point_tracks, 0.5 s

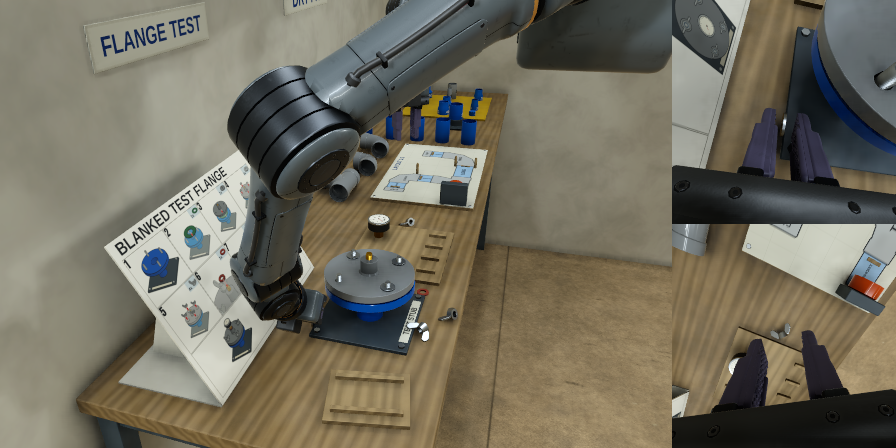R 173 -223 1354, 3 89 45, 96 -16 25, 35. L -46 162 999, 25 30 92, 95 12 -29, 18. Base. Camera 636, -3 -89 -45
0: (406.4, 83.6, 1.300)
1: (394.6, 133.8, 1.348)
2: (415.2, 131.2, 1.361)
10: (288.2, 300.2, 0.889)
11: (319.5, 313.5, 0.994)
12: (299.9, 310.0, 1.005)
base: (0.000, 0.000, 0.000)

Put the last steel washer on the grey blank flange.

0: (406.3, 83.6, 1.300)
1: (394.5, 133.9, 1.347)
2: (415.2, 131.3, 1.361)
10: (291.3, 301.5, 0.901)
11: (317.2, 313.8, 1.008)
12: (307.0, 312.0, 1.014)
